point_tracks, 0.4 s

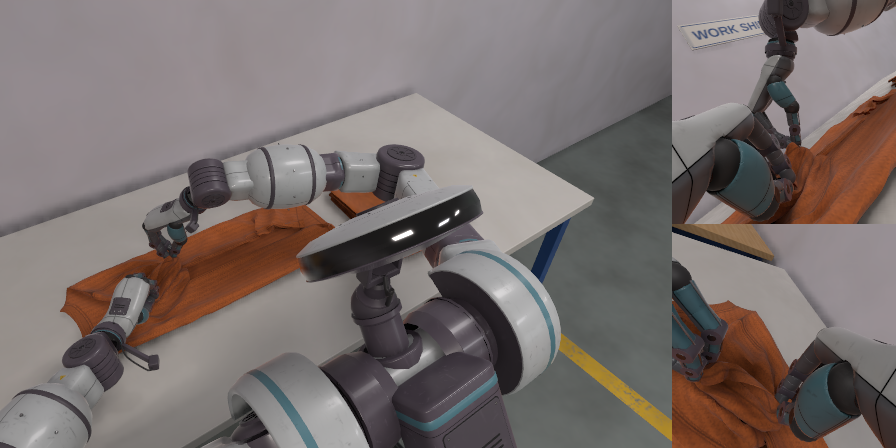R -395 68 1294, -4 73 69, -97 -18 14, 0, tips 20 57 150, 30 68 155, 6 64 152. L -421 169 1215, -2 12 99, -4 99 -12, 0, tips 22 -55 149, 30 -67 153, 6 -67 153. Base. Camera 1792, 4 -75 -66
0: (161.8, 214.5, 1.212)
1: (174.8, 252.1, 1.293)
2: (167.0, 250.5, 1.295)
3: (0.020, 0.057, 0.150)
4: (0.030, 0.068, 0.155)
5: (0.006, 0.064, 0.152)
10: (129.6, 298.8, 1.096)
11: (148.3, 302.3, 1.213)
12: (149.0, 293.4, 1.216)
13: (0.022, -0.055, 0.149)
14: (0.030, -0.067, 0.153)
15: (0.006, -0.067, 0.153)
base: (0.000, 0.000, 0.000)

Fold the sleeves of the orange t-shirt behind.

0: (181.8, 222.2, 1.201)
1: (182.5, 257.0, 1.285)
2: (174.9, 253.7, 1.285)
3: (0.024, 0.073, 0.143)
4: (0.029, 0.052, 0.148)
5: (0.007, 0.060, 0.150)
10: (130.8, 298.5, 1.094)
11: (148.2, 302.6, 1.211)
12: (148.7, 293.7, 1.214)
13: (0.024, -0.069, 0.143)
14: (0.029, -0.054, 0.148)
15: (0.007, -0.063, 0.150)
